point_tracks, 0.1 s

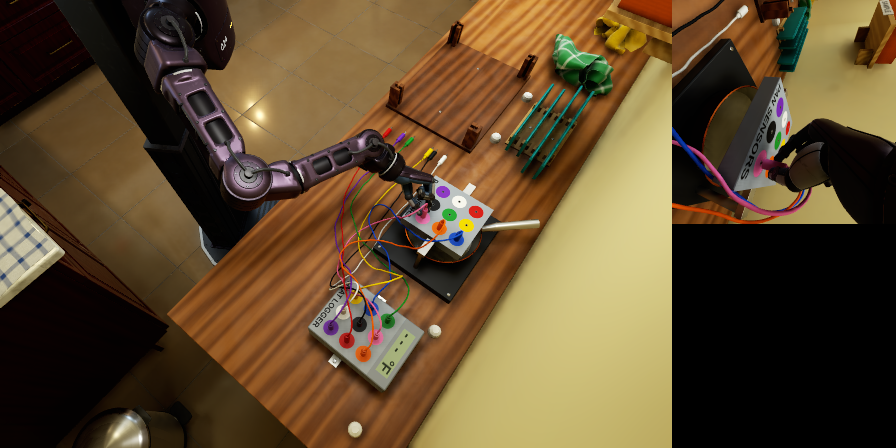R 200 -33 892, 29 92 25, 93 -33 16, 1, tips 15 30 105, 17 49 106, 6 38 53, -9 36 47, -18 35 43. Base. Camera 942, -2 -46 -89
0: (410.2, 157.6, 0.862)
1: (418.7, 210.0, 0.890)
2: (426.7, 207.0, 0.894)
3: (0.015, 0.030, 0.105)
4: (0.017, 0.049, 0.106)
5: (0.006, 0.038, 0.053)
6: (-0.009, 0.036, 0.047)
7: (-0.018, 0.035, 0.043)
base: (0.000, 0.000, 0.000)

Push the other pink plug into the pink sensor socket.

0: (410.4, 157.6, 0.861)
1: (418.7, 210.0, 0.890)
2: (426.9, 207.0, 0.893)
3: (0.014, 0.028, 0.105)
4: (0.014, 0.051, 0.106)
7: (-0.018, 0.035, 0.044)
